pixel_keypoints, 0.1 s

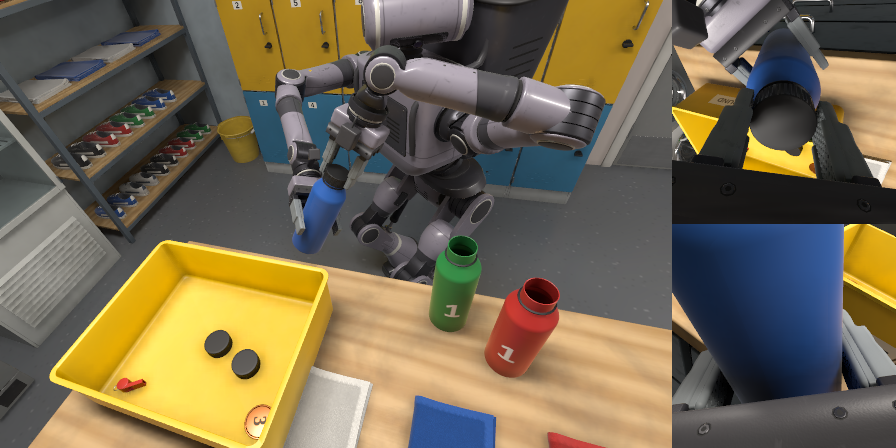R -37 8 758, 21 85 -49, -90 -3 -43, 74. L 5 -99 684, -35 67 65, 79 58 -18, 48. Camera 645, -11 -70 -71

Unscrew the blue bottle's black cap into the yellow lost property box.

R473438500500504496464502502 L526342499516430515487416481
